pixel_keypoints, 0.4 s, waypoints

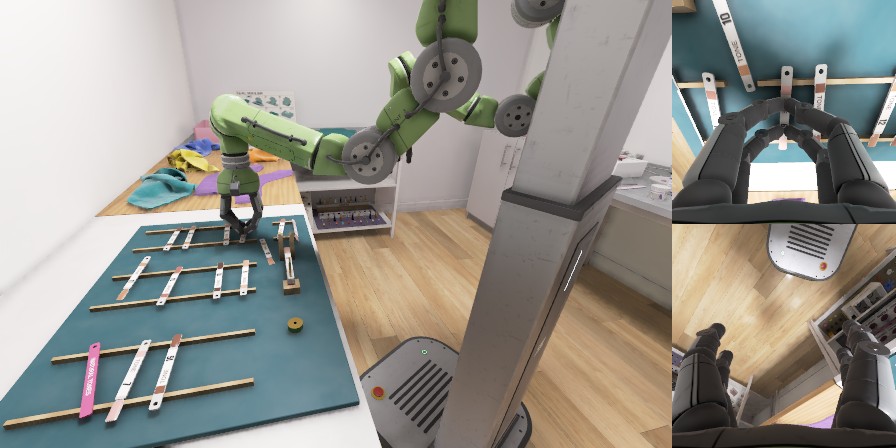R 179 -186 925, -2 90 44, -55 35 -76, 126, tips 18 -74 147, 18 74 147, -18 74 147, -18 -74 147. L -224 6 741, -2 90 44, -99 6 -16, 0, tips 19 6 145, 18 -7 146, -18 -7 146, -18 8 146. Base. Camera 370, 2 -90 -44

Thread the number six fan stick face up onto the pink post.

R561347500 L378422409382499415392498416t500491495i500516492m500516492r500483491 B500500500
